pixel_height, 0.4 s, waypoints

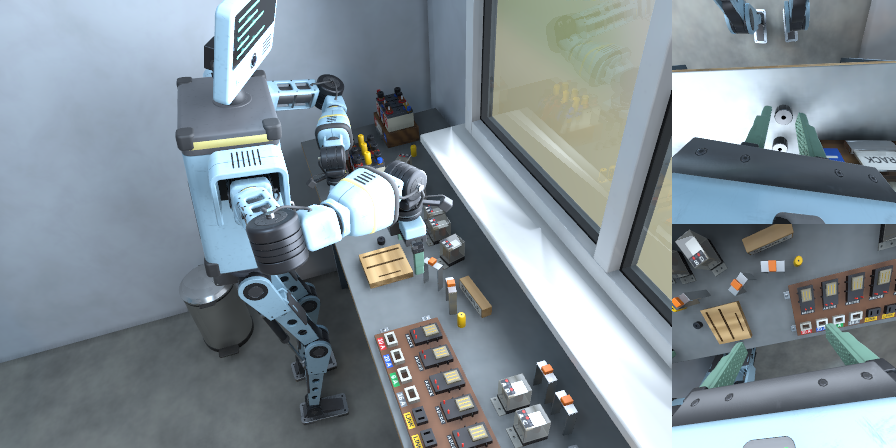R 40 863 870, 0 100 1, 23 1 -97, 110. L -146 1088 1328, 0 100 0, 5 0 100, 35. Base. Camera 1113, -10 65 75, 99 15 0

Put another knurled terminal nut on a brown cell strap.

R409250250 L342208025500500500465 B500500500
